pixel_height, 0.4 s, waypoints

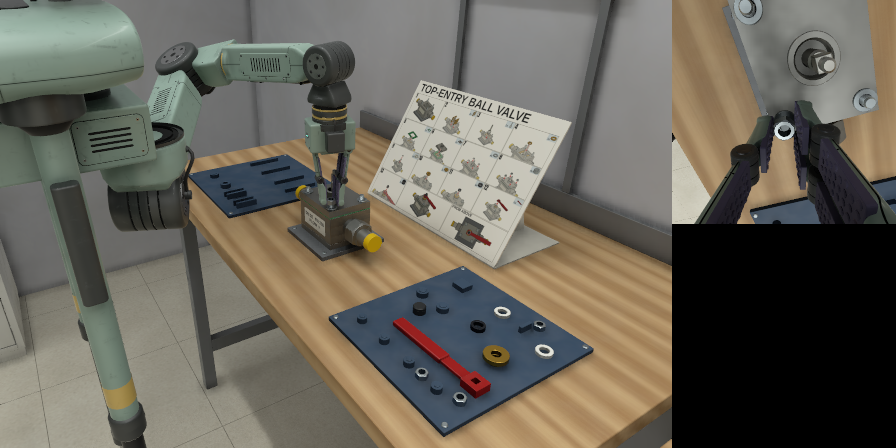R -11 416 937, 0 100 0, 97 0 26, 17. Base. Camera 534, 0 46 89, 100 0 0

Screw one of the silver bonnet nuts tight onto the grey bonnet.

R330193116500536500497 B500500500
